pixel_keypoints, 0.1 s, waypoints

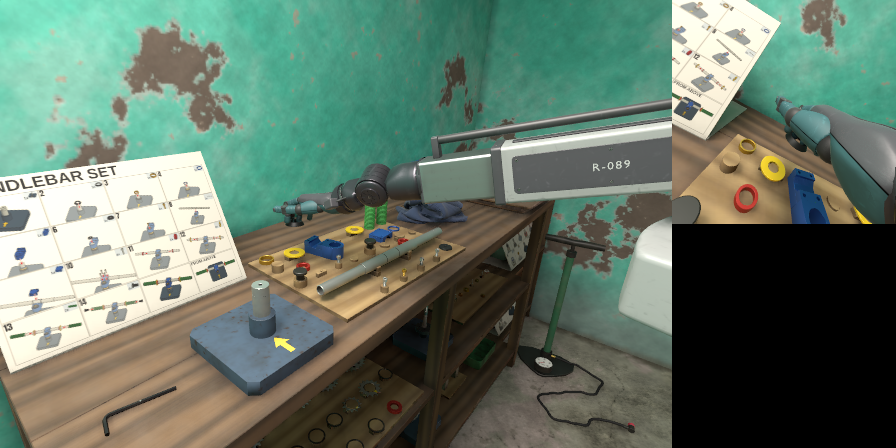R -85 21 912, -41 81 42, -64 -58 50, 0, tips 64 95 79, 24 89 110, 5 93 116, -13 88 111, -33 76 97. Base. Camera 433, 2 -93 -36

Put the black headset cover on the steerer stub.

R456473474440542479435533480t501500500i500500500m504505500r497496499l500500500 B500499500
